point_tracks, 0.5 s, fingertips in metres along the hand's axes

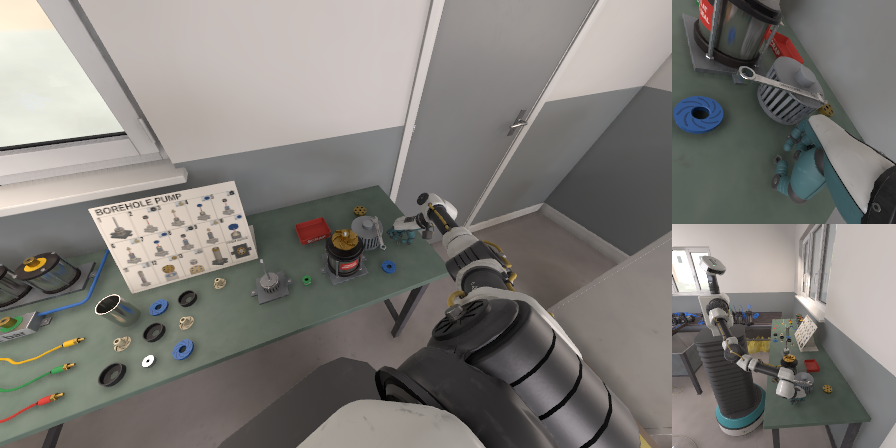R 256 70 914, 0 70 71, -87 -35 34, 6, tips 18 31 105, 18 62 106, 6 43 68, -10 40 60, -21 40 54. Base. Head -35 45. Camera 716, 0 -70 -71
0: (404.3, 219.3, 0.828)
1: (400.9, 241.5, 0.910)
2: (394.6, 239.1, 0.919)
3 thumb: (0.018, 0.031, 0.105)
4 index: (0.018, 0.062, 0.106)
5 middle: (0.006, 0.043, 0.068)
6 ring: (-0.010, 0.040, 0.060)
7 little: (-0.021, 0.040, 0.054)
base: (0.000, 0.000, 0.000)
head: (-0.611, 0.786)

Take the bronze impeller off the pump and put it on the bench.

0: (407.5, 210.4, 0.794)
1: (404.2, 234.4, 0.875)
2: (396.5, 231.5, 0.885)
3 thumb: (0.017, 0.028, 0.106)
4 index: (0.017, 0.065, 0.107)
5 middle: (0.006, 0.043, 0.073)
6 ring: (-0.010, 0.040, 0.065)
7 little: (-0.021, 0.039, 0.058)
